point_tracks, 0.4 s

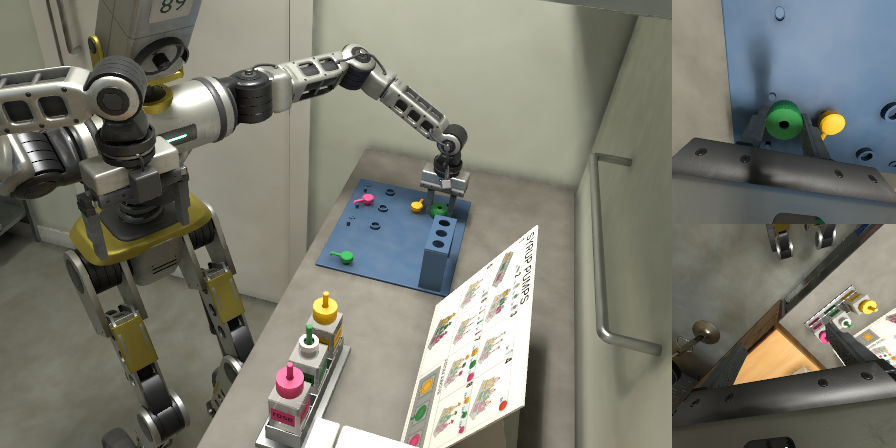R -262 10 822, -5 80 60, 74 -37 55, 110. L 266 -33 1555, -4 80 60, -92 -27 29, 43. Base. Camera 920, 5 -80 -60
0: (128.3, 154.1, 0.750)
1: (96.0, 249.5, 0.786)
2: (184.3, 213.2, 0.858)
10: (445.4, 170.7, 1.483)
11: (426.5, 207.1, 1.564)
12: (450.1, 213.5, 1.546)
base: (0.000, 0.000, 0.000)

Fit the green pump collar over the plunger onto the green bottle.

10: (448.6, 148.9, 1.435)
11: (429.7, 188.1, 1.515)
12: (452.0, 193.5, 1.501)
